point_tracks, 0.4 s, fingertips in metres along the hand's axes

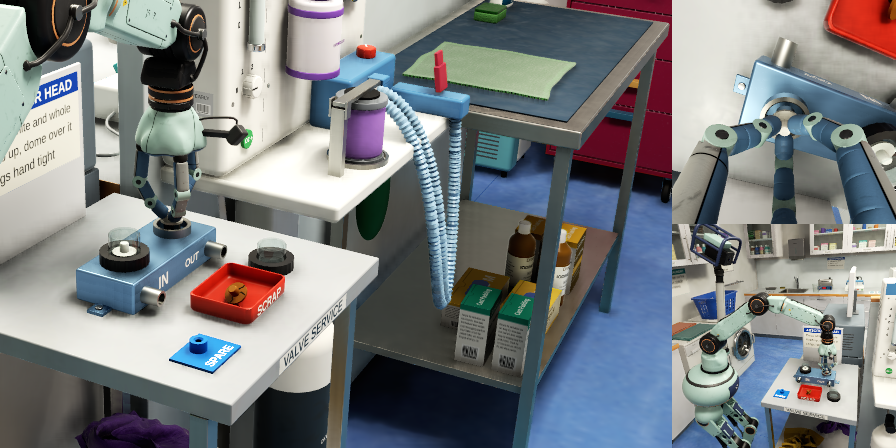R -227 -21 1546, -6 91 41, -56 31 -77, 8, tips 0 -11 146, 11 6 146, -10 6 146. Camera 1603, 6 -91 -41
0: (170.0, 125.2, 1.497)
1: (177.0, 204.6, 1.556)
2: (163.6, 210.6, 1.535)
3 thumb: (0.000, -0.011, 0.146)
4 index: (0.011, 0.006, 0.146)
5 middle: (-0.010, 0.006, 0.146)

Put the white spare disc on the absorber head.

0: (170.0, 126.8, 1.497)
1: (175.2, 206.8, 1.554)
2: (165.5, 211.2, 1.539)
3 thumb: (0.000, -0.004, 0.142)
4 index: (0.003, 0.000, 0.141)
5 middle: (-0.002, 0.001, 0.141)
